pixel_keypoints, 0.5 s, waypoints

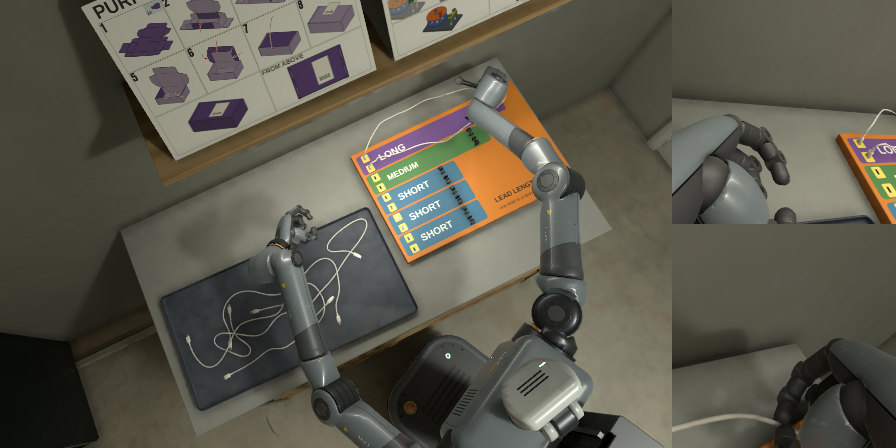R 444 -407 1634, -4 24 97, 50 -84 23, 0, tips 17 35 108, 24 50 109, 6 45 66, -13 42 59. L -62 1 1458, 75 -7 65, 45 78 -44, 9, tips 17 -29 108, 26 -65 109, 6 -44 75, -13 -40 67. Base. Camera 1508, -5 -29 -96

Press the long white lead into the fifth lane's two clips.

R657273496646309496647300496t500504499i500496498r500500500 L441504500480507499473491501t500500500i500499500m500500500r500500500 B500500500
